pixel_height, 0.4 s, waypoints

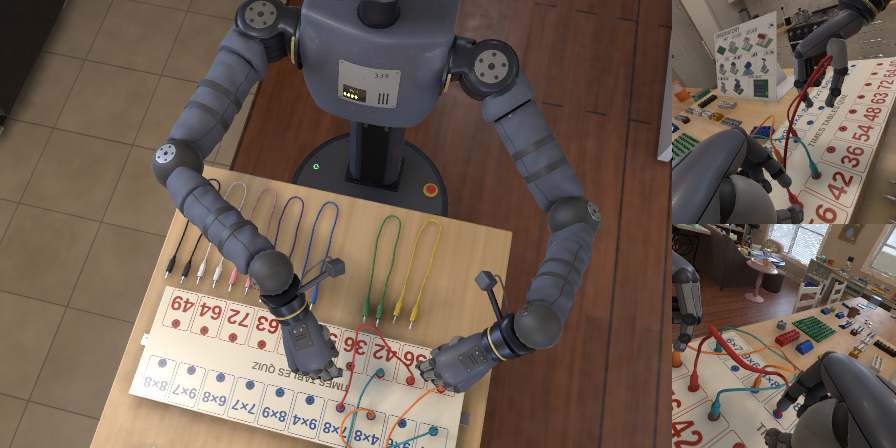R -16 1159 200, 35 93 -10, 20 -18 -96, 8, tips 15 30 125, 15 64 126, 6 43 74, -10 40 66, -22 40 59. L 150 1162 205, -33 93 14, 77 18 61, 9, tips 15 -29 125, 15 -63 125, 6 -43 77, -10 -40 66, -21 -39 59. Base. Camera 1291, -1 93 37, 100 1 0

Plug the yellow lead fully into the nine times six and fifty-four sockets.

R354314130466456551501t500501500i500499500m500500500r500500500l501500501 L426320125440545483501t500501500i499499500m500500498r500500500l500500500 B500500500
